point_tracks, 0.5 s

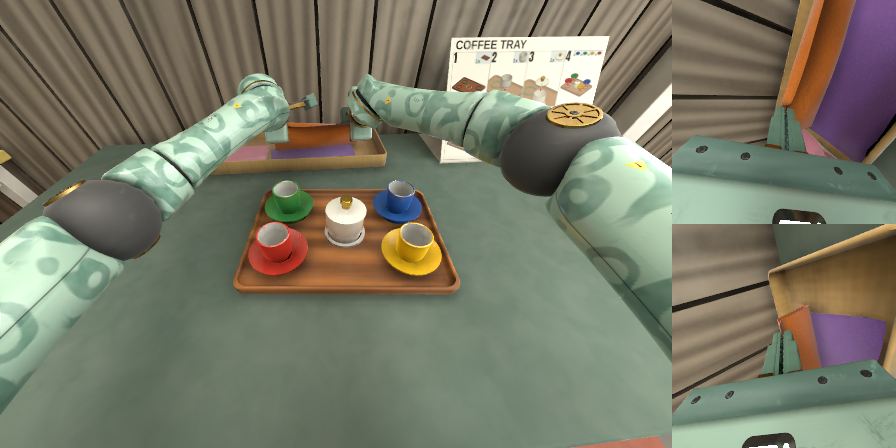R 48 -280 623, -9 -24 97, 5 97 25, 2. L -146 -269 604, -7 -26 96, 6 96 26, 2. Base. Head -6 46. Camera 344, 0 -70 -72
0: (360.9, 112.2, 0.507)
1: (352.2, 117.9, 0.620)
2: (352.5, 126.5, 0.626)
10: (272.2, 113.8, 0.488)
11: (281.5, 127.6, 0.607)
12: (280.5, 118.8, 0.601)
base: (0.000, 0.000, 0.000)
head: (-0.099, 0.801)

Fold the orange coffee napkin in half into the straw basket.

0: (361.4, 116.3, 0.521)
1: (352.5, 118.4, 0.631)
2: (352.7, 127.5, 0.638)
10: (274.6, 118.5, 0.504)
11: (282.9, 128.8, 0.621)
12: (281.8, 119.6, 0.614)
head: (-0.098, 0.801)
